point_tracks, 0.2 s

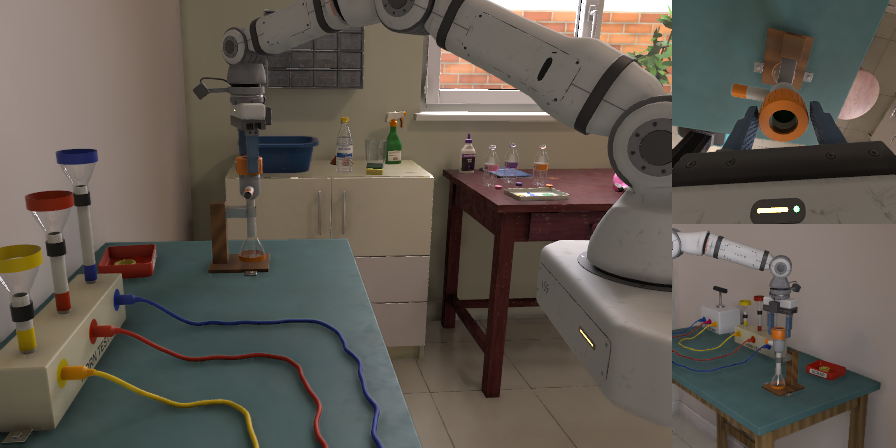R -175 -120 1133, -1 96 27, -36 -25 90, 59. Camera 398, 1 -96 -26
0: (245.7, 101.9, 1.101)
1: (252.4, 166.2, 1.098)
2: (243.8, 160.1, 1.169)

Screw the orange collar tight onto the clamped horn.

0: (246.0, 101.9, 1.101)
1: (261.9, 165.2, 1.109)
2: (234.9, 160.9, 1.157)
